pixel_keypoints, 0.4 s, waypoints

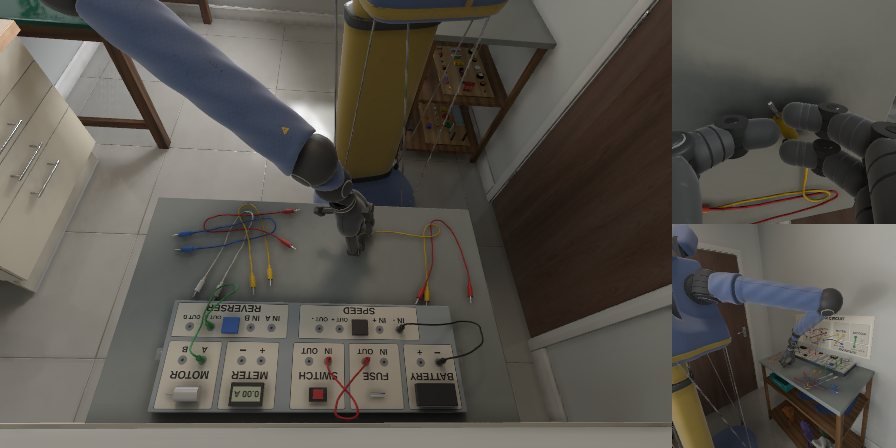R 73 30 897, 30 42 85, 21 -90 37, 0, tips 0 -15 159, 15 8 162, -15 7 157. Base. Camera 793, 8 -51 -86

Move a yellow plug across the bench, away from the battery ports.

R514487508525522508527512508t500507496i500490494m500501501 B500500500
